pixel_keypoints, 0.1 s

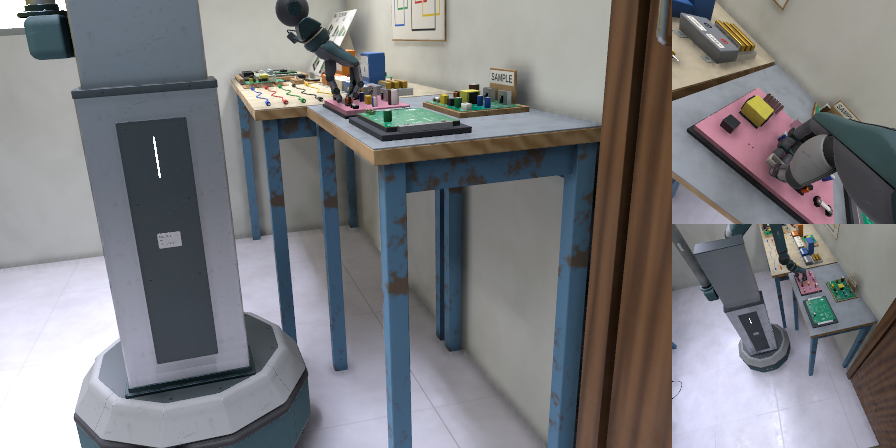R 19 -312 1453, 5 95 31, 98 -12 19, 7, tips 15 37 124, 23 60 125, 6 59 125. Base. Camera 993, -6 -95 -31

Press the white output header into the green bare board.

R504230499502307499510306498t502515494i499492497m500493497 B500500500
